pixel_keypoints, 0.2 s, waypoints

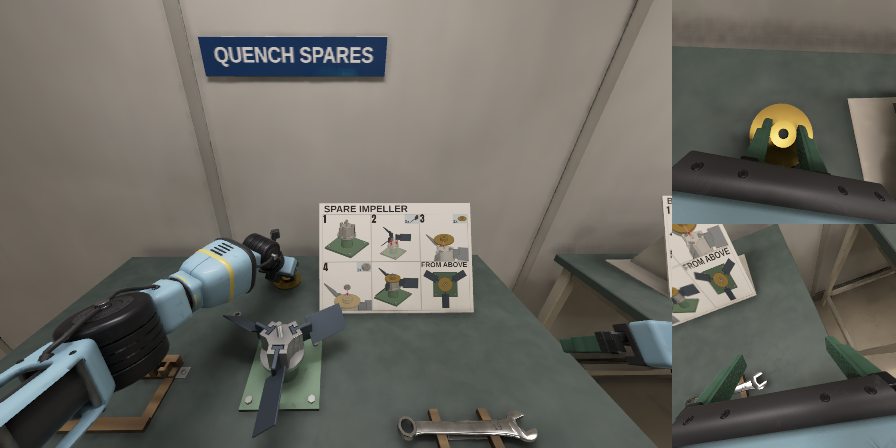R 421 190 367, 7 47 88, 99 5 -11, 110. L -156 165 779, 14 48 87, 97 11 -22, 33. Base. Head 7 27. Camera 520, 0 -89 -45

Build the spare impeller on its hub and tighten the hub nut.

R869683500728679501824692501 L437557501453576505448575496 B500500500
